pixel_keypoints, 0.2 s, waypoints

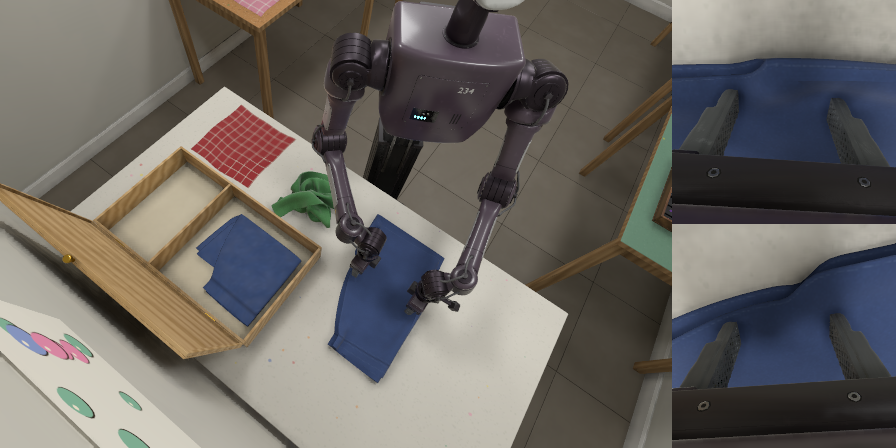R 86 138 1258, -9 42 90, 58 -71 39, 69. L 256 254 1221, -9 42 90, -58 71 -38, 69. Base. Camera 1208, 9 -42 -90

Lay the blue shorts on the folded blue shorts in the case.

R530541502 L588602503 B500500500
